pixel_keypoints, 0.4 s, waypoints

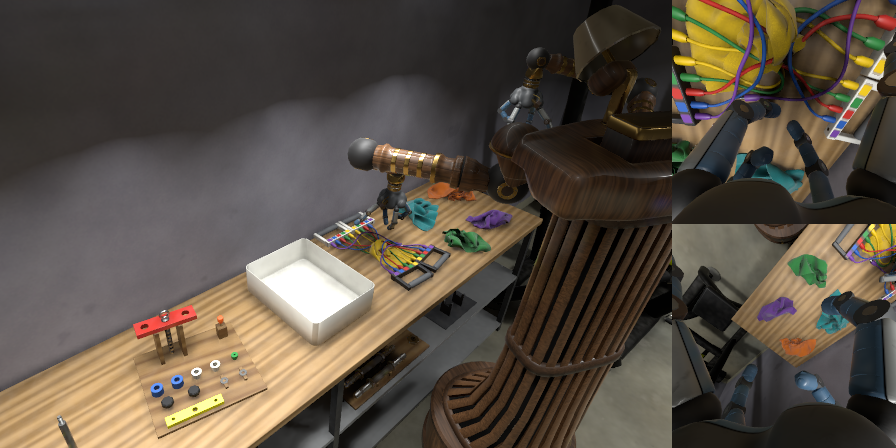R 745 -384 1854, -5 84 54, -70 -42 58, 163, tips 0 -148 155, 79 1 179, 0 35 132, -80 0 179. L 231 0 2012, -8 83 55, -96 8 -26, 163, tips 0 149 155, 20 0 179, 0 -34 132, -20 0 179. Base. Camera 1170, 5 -84 -54

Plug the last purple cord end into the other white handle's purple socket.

R688316500700369502660350498t500500500i501501500m500500500r500500500 L554468504529499515570505494t500500500i500500500m500501500r500500500 B500500500
